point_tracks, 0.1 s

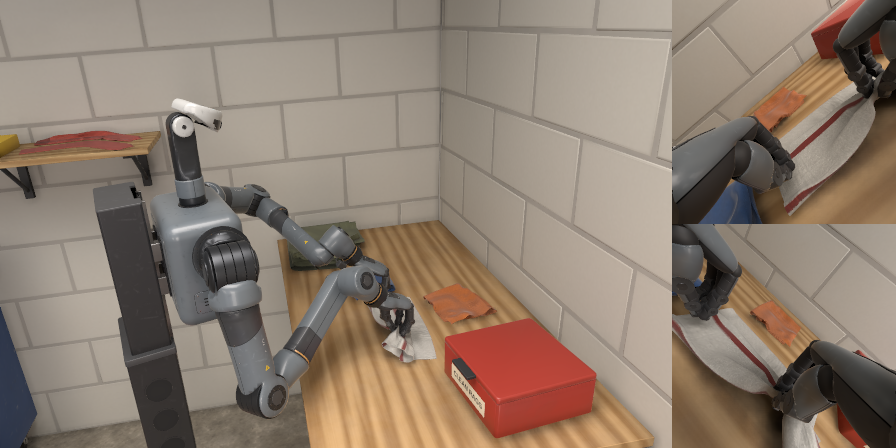R 166 280 1417, 14 90 42, 91 -28 32, 0, tips 17 36 124, 24 51 125, 6 51 126, -13 48 121. L 128 218 1578, 13 93 35, -99 14 -2, 0, tips 15 -44 122, 24 -51 124, 6 -50 124, -13 -51 121. Base. Camera 844, -6 -93 -37
0: (392.2, 288.8, 1.367)
1: (393.0, 327.5, 1.414)
2: (399.4, 325.0, 1.420)
3: (0.017, 0.036, 0.124)
4: (0.024, 0.051, 0.125)
5: (0.006, 0.051, 0.126)
6: (-0.013, 0.048, 0.121)
10: (373.2, 259.1, 1.537)
11: (374.0, 295.6, 1.578)
12: (380.5, 294.6, 1.578)
13: (0.015, -0.044, 0.122)
14: (0.024, -0.051, 0.124)
15: (0.006, -0.050, 0.124)
16: (-0.013, -0.051, 0.121)
base: (0.000, 0.000, 0.000)

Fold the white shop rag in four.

0: (392.2, 288.5, 1.367)
1: (393.0, 327.2, 1.413)
2: (399.4, 324.7, 1.420)
3: (0.023, 0.077, 0.101)
4: (0.022, 0.025, 0.111)
5: (0.006, 0.037, 0.118)
6: (-0.012, 0.047, 0.120)
10: (372.9, 259.3, 1.536)
11: (373.6, 295.7, 1.577)
12: (380.2, 294.8, 1.578)
13: (0.017, -0.052, 0.118)
14: (0.024, -0.047, 0.122)
15: (0.006, -0.050, 0.123)
16: (-0.013, -0.053, 0.121)
